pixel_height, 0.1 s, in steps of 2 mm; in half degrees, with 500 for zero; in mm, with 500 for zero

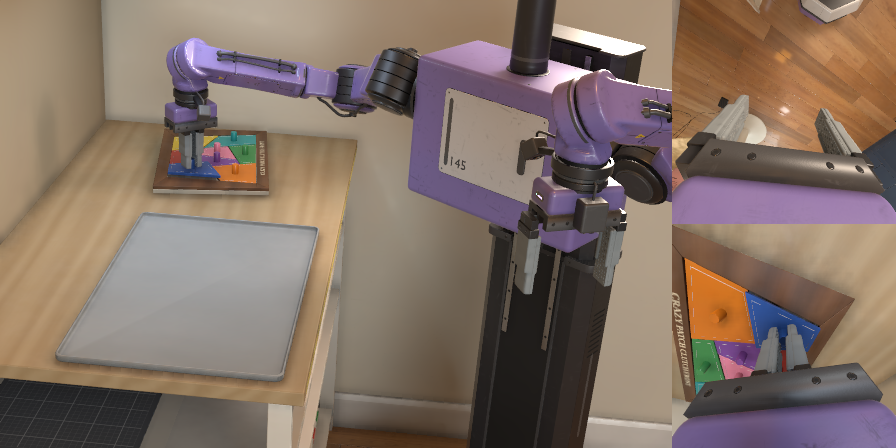R -251 839 2074, 0 100 0, -83 0 -56, 13. L 303 593 1156, 0 100 0, 96 0 29, 94. Camera 1685, 2 42 91, 100 -5 0

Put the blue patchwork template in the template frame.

R190160422500500500495 L563275546
